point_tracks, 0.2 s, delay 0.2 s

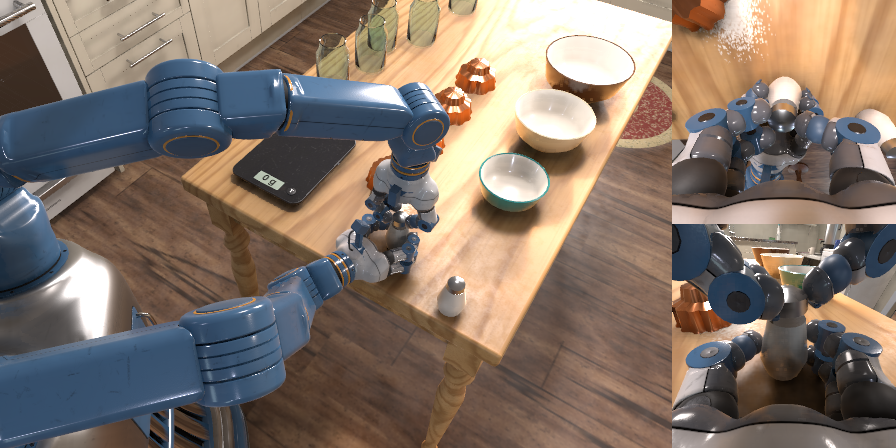R 106 22 979, 78 -41 47, 62 61 -50, 38, tips 0 -31 116, 15 28 117, -15 32 118. L 111 -14 938, -1 62 78, 81 46 -35, 18, tips 0 21 108, 16 -20 109, -15 -19 110. Camera 1564, -1 -63 -78
0: (342.0, 265.8, 0.923)
1: (383.7, 225.3, 0.993)
2: (405.8, 245.6, 0.964)
3: (0.000, -0.031, 0.116)
4: (0.015, 0.028, 0.117)
5: (-0.015, 0.032, 0.118)
10: (408.6, 164.7, 0.844)
11: (410.1, 219.7, 0.931)
12: (390.8, 209.4, 0.945)
13: (0.000, 0.021, 0.108)
14: (0.016, -0.020, 0.109)
15: (-0.015, -0.019, 0.110)

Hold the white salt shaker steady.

0: (342.0, 265.9, 0.923)
1: (386.4, 227.8, 0.989)
2: (402.9, 243.1, 0.968)
3: (0.000, -0.025, 0.114)
4: (0.015, 0.025, 0.117)
5: (-0.015, 0.026, 0.116)
10: (408.5, 167.4, 0.849)
11: (406.1, 220.6, 0.938)
12: (394.9, 213.6, 0.947)
13: (0.000, 0.019, 0.107)
14: (0.013, -0.017, 0.107)
15: (-0.012, -0.017, 0.109)
